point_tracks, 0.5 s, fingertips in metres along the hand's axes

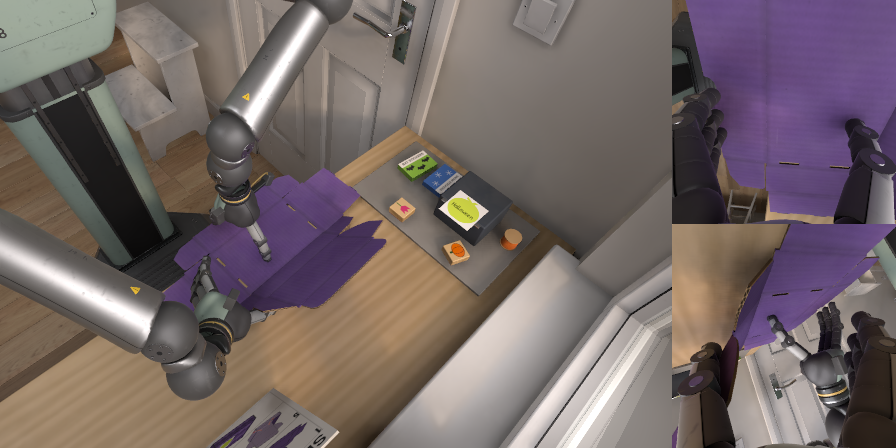R -181 119 809, 3 -33 94, -90 -42 -12, 126, tips 0 -76 145, 23 74 147, 0 74 147, -23 74 147. L -201 21 951, -8 53 84, 72 62 -32, 126, tips 0 75 144, 23 -70 146, 0 -71 147, -23 -70 147. Base. Camera 1608, 5 -56 -83
0: (219.2, 323.0, 0.696)
1: (273.5, 303.4, 0.818)
2: (200.3, 271.4, 0.801)
3 thumb: (0.000, -0.076, 0.145)
4 index: (0.023, 0.074, 0.147)
5 middle: (0.000, 0.074, 0.147)
6 ring: (-0.023, 0.074, 0.147)
10: (236.3, 201.0, 0.850)
11: (265.0, 254.2, 0.927)
12: (221.4, 212.1, 0.975)
13 thumb: (0.000, 0.075, 0.144)
14 index: (0.023, -0.070, 0.146)
15 middle: (0.000, -0.071, 0.147)
16 ring: (-0.023, -0.070, 0.147)
base: (0.000, 0.000, 0.000)

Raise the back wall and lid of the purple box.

0: (219.3, 322.2, 0.697)
1: (273.5, 302.5, 0.819)
2: (200.2, 270.9, 0.801)
3 thumb: (0.000, -0.074, 0.146)
4 index: (0.023, 0.073, 0.147)
10: (241.2, 207.3, 0.853)
11: (265.5, 257.3, 0.940)
12: (222.5, 213.0, 0.975)
13 thumb: (0.000, 0.071, 0.146)
15 middle: (0.000, -0.070, 0.147)
